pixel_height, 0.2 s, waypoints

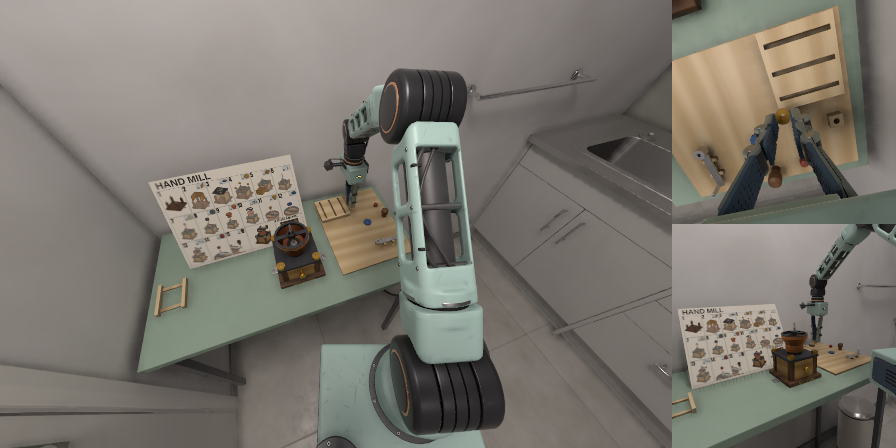R 55 602 616, -1 100 1, -33 -1 94, 20. Base. Camera 690, 0 77 64, 100 0 0

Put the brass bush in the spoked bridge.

R343198126499505500480 B500500500
